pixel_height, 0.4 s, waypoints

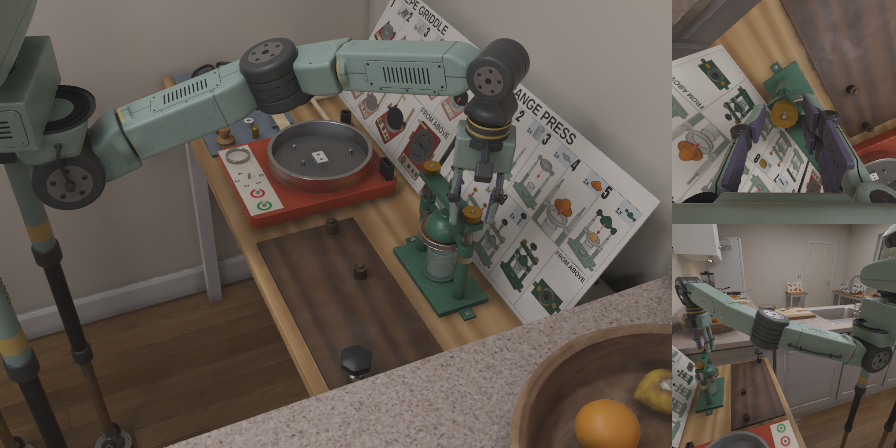R 223 738 892, -1 100 0, -98 -1 18, 43. Base. Camera 947, 1 65 76, 100 -1 0

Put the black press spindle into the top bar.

R465206227500490500524 B500500500
